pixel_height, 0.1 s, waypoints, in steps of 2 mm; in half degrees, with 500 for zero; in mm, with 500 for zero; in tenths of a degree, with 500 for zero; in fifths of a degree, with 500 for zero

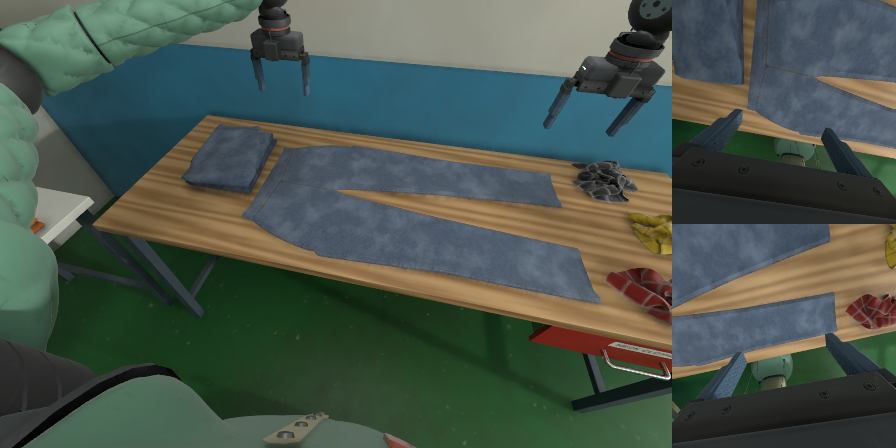R 509 314 541, 0 100 0, 97 0 -25, 110. L -134 321 740, 0 100 0, 97 0 -25, 110. Base. Head 14 49. Camera 1503, 0 76 65, 100 0 0

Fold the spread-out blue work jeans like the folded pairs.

R580124595500500500500 L282086591500500500500 B517497501 E505498
